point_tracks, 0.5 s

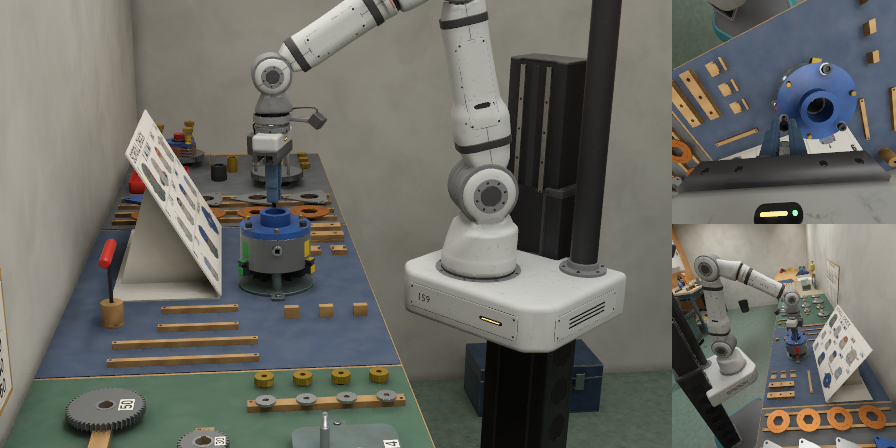R -115 -55 1730, 0 95 30, -20 30 -93, 12. Base. Camera 611, 1 -96 -29
0: (271.6, 129.9, 1.694)
1: (275.2, 191.3, 1.745)
2: (270.8, 195.8, 1.715)
base: (0.000, 0.000, 0.000)

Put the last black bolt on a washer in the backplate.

0: (271.7, 136.4, 1.696)
1: (274.4, 198.1, 1.743)
2: (271.6, 201.1, 1.724)
